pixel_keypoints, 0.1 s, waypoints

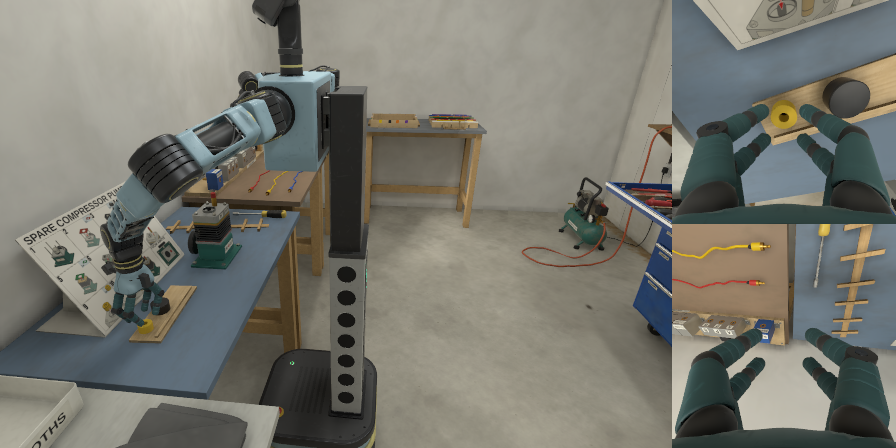R -382 -348 1577, -29 75 59, -14 58 -80, 44, tips 19 -30 131, 19 30 131, -19 30 131, -19 -30 131. L -480 223 983, 0 91 42, 39 -39 83, 31, tips 19 24 131, 19 -23 131, -19 -23 131, -19 23 131. Base. Camera 667, 0 -91 -42

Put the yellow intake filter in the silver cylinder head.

R408327501407362503401374497t500499500i500500500m500500500r500500500 L298582511316635507301649514i500500500m500500500r500500500 B500500500
